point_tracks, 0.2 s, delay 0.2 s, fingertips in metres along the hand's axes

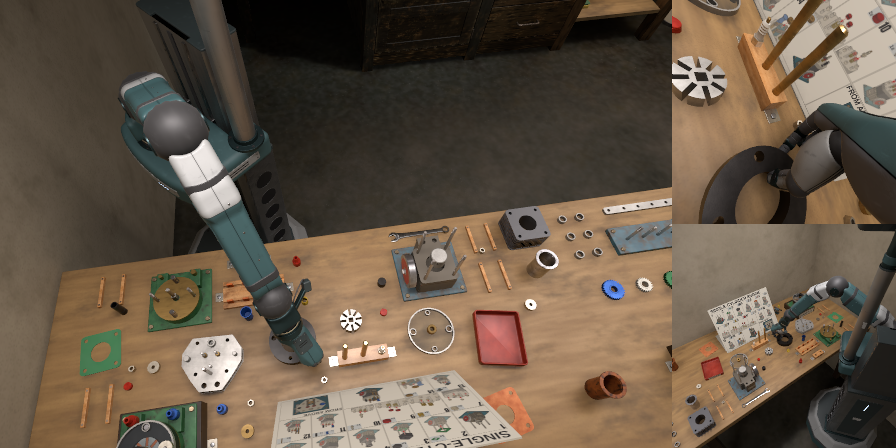R -73 305 970, -15 38 91, 63 75 -22, 11, tips 12 29 124, 15 65 125, 6 44 63. Base. Camera 1014, -1 -49 -87
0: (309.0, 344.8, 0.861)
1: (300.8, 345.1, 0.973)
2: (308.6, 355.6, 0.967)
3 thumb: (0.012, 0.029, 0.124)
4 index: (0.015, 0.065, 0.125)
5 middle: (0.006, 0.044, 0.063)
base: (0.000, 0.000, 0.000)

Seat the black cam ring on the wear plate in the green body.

0: (303.5, 349.2, 0.859)
1: (300.2, 348.3, 0.974)
2: (304.6, 355.7, 0.969)
3 thumb: (0.021, 0.061, 0.111)
4 index: (0.020, 0.036, 0.112)
